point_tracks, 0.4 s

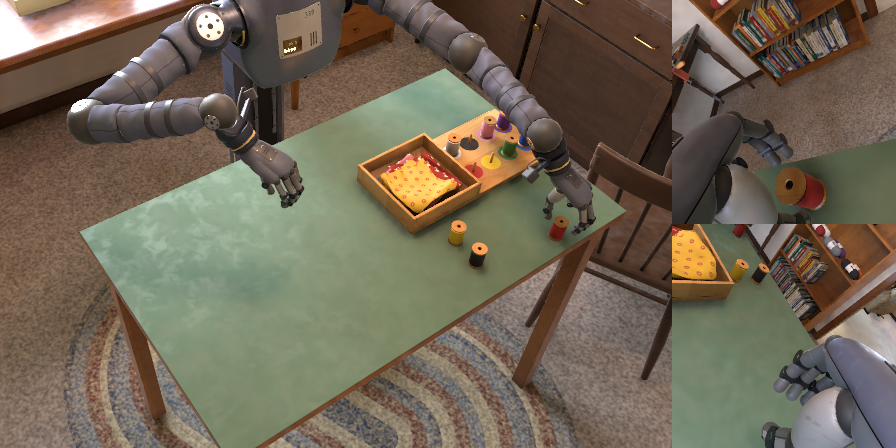R -114 -67 1563, 4 68 73, 94 23 -26, 29, tips 15 25 124, 21 69 125, 4 69 125, -13 70 121, -27 72 110. L 515 -6 1707, -4 66 75, -83 -44 34, 52, tips 15 -13 124, 24 -80 125, 6 -80 126, -10 -40 66, -21 -39 60. Base. Camera 1310, 4 -66 -75
0: (274.4, 147.1, 1.476)
1: (269.1, 188.2, 1.570)
2: (291.0, 193.3, 1.557)
3: (0.015, 0.025, 0.124)
4: (0.021, 0.069, 0.125)
5: (0.004, 0.069, 0.125)
6: (-0.013, 0.070, 0.121)
7: (-0.027, 0.072, 0.110)
10: (577.0, 183.6, 1.617)
11: (547.3, 213.5, 1.719)
12: (576.9, 227.3, 1.695)
13: (0.015, -0.013, 0.124)
14: (0.024, -0.080, 0.125)
15: (0.006, -0.080, 0.126)
16: (-0.010, -0.040, 0.066)
17: (-0.021, -0.039, 0.060)
base: (0.000, 0.000, 0.000)

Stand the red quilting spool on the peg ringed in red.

0: (274.4, 147.0, 1.476)
1: (269.1, 188.2, 1.570)
2: (291.0, 193.2, 1.557)
3: (0.015, 0.024, 0.124)
10: (575.7, 186.2, 1.623)
11: (546.3, 215.9, 1.725)
12: (575.6, 229.6, 1.701)
